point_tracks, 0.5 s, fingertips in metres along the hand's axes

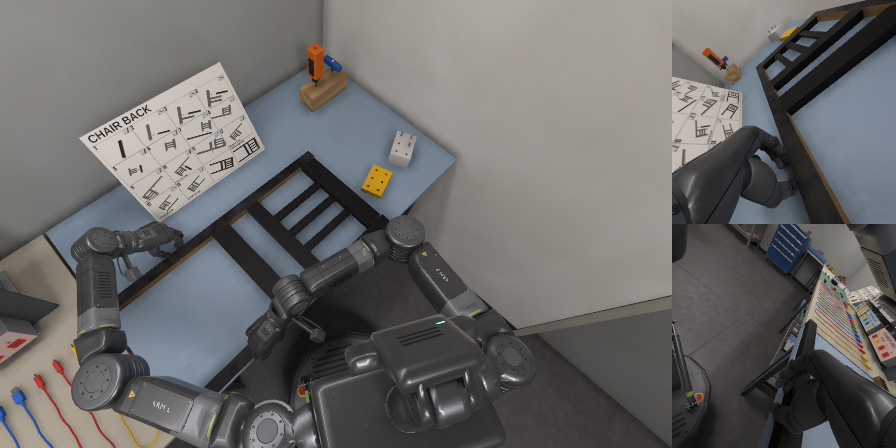R -171 320 846, -6 44 90, -69 63 -36, 20, tips 15 29 124, 23 64 125, 8 64 125, -10 40 66, -21 39 60. L -482 76 939, -7 42 91, -69 63 -34, 20, tips 15 -29 125, 22 -64 126, 7 -64 126, -10 -40 66, -22 -39 60. Base. Camera 930, 7 -42 -90
0: (264.4, 338.4, 0.739)
1: (276.3, 338.0, 0.853)
2: (264.7, 349.6, 0.839)
3 thumb: (0.015, 0.029, 0.124)
4 index: (0.023, 0.064, 0.125)
5 middle: (0.008, 0.064, 0.125)
6 ring: (-0.010, 0.040, 0.066)
7 little: (-0.021, 0.039, 0.060)
10: (152.9, 233.0, 0.830)
11: (165.2, 253.3, 0.932)
12: (177.0, 244.3, 0.946)
13 thumb: (0.015, -0.029, 0.125)
14 index: (0.022, -0.064, 0.126)
15 middle: (0.007, -0.064, 0.126)
16 ring: (-0.010, -0.040, 0.066)
17 little: (-0.022, -0.039, 0.060)
base: (0.000, 0.000, 0.000)

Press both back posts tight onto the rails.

0: (259.6, 332.4, 0.744)
1: (272.0, 332.5, 0.859)
2: (260.1, 343.9, 0.844)
5 middle: (0.005, 0.064, 0.125)
10: (156.5, 236.5, 0.828)
11: (168.4, 256.7, 0.930)
12: (180.4, 247.7, 0.944)
14 index: (0.025, -0.065, 0.125)
15 middle: (0.006, -0.065, 0.125)
17 little: (-0.021, -0.039, 0.060)
